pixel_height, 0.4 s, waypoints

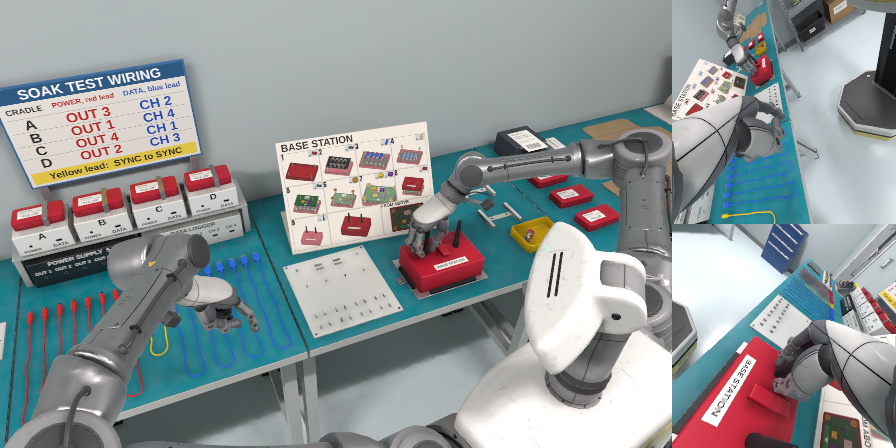R 216 917 984, 0 100 1, -93 1 -37, 17, tips 16 34 134, 26 67 136, 7 67 135, -11 44 71. L -224 767 598, -12 99 -8, -80 -14 -59, 0, tips 27 -85 102, 31 -119 131, 6 -44 70, -11 -41 63. Base. Camera 998, -1 65 76, 100 1 0

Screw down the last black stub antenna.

R425248082499398499501t500500500i500500500m500500500r500500499 L216336231t500500500i500500500m501500499r500501501 B500500500
